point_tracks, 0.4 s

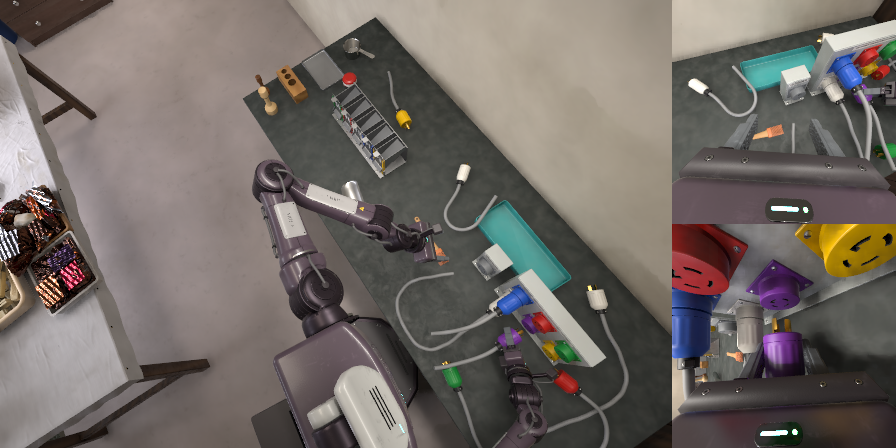R 572 370 1209, 17 -59 79, 46 75 47, 49. L 320 65 1113, 76 13 64, 11 94 -32, 74. Base. Camera 1393, -13 -30 -94
0: (516.8, 368.4, 1.115)
1: (506.3, 329.0, 1.193)
2: (511.1, 341.7, 1.225)
10: (416.2, 240.5, 1.036)
11: (443.7, 259.4, 1.098)
12: (437.5, 229.7, 1.128)
base: (0.000, 0.000, 0.000)

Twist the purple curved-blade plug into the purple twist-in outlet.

0: (519.3, 366.8, 1.115)
1: (508.9, 328.5, 1.196)
2: (513.0, 339.4, 1.224)
10: (416.1, 240.6, 1.036)
11: (443.6, 259.4, 1.098)
12: (437.4, 229.7, 1.128)
